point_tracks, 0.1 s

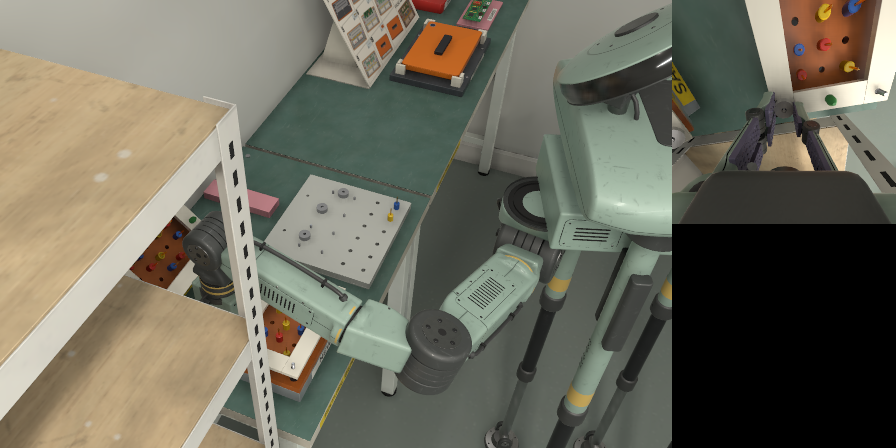R -184 199 1241, 0 71 71, 83 39 -40, 22. Base. Camera 1094, 0 -71 -71
0: (221.9, 292.9, 1.156)
1: (220.7, 331.2, 1.249)
2: (239.3, 342.3, 1.232)
base: (0.000, 0.000, 0.000)

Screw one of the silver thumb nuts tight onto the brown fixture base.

0: (222.0, 292.8, 1.156)
1: (226.4, 329.6, 1.251)
2: (233.8, 343.8, 1.230)
